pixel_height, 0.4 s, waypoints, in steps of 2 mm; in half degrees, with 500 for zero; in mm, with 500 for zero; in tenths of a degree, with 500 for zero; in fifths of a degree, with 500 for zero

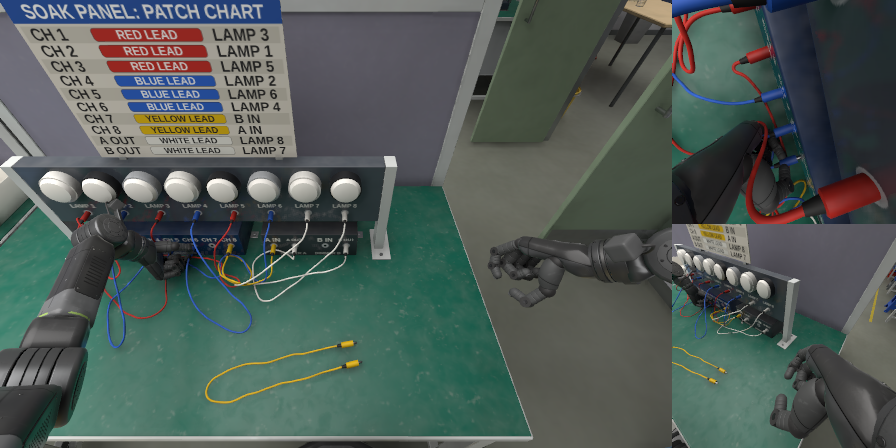R 279 457 279, -46 86 -20, -31 6 95, 13, tips 17 27 106, 17 67 108, 6 44 74, -10 40 66, -21 39 59. L -370 647 494, 80 44 41, 46 -88 5, 0, tips 17 -36 106, 18 -56 108, 7 -46 63, -10 -43 55, -22 -42 51. Base. Head 0 47. Camera 1485, 0 73 68, 100 0 0

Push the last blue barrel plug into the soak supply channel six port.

R501287514500500500499t500500500i500500500m500500499r500500499l500500499 L193249422498500501500t504480487i505520486m500500500r500500500l500500500 B500500500
